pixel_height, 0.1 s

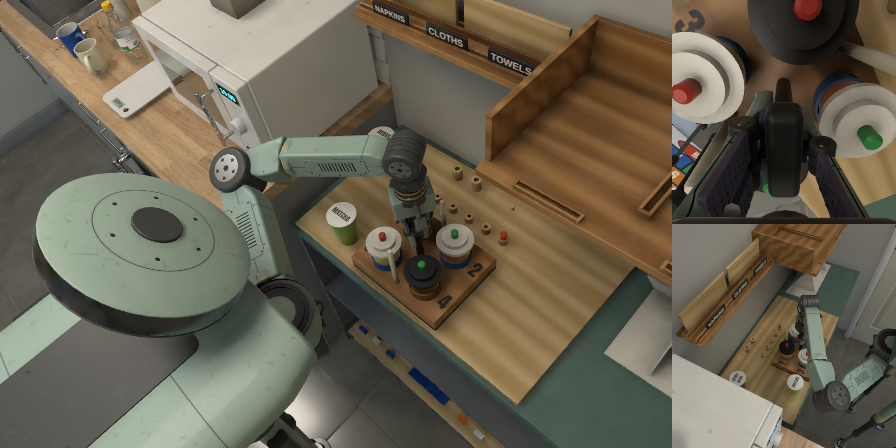R -27 968 662, 1 100 0, 98 -1 18, 17. Base. Camera 1128, -17 79 58, 98 21 0

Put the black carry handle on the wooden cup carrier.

R416231159501553501491 B500500500
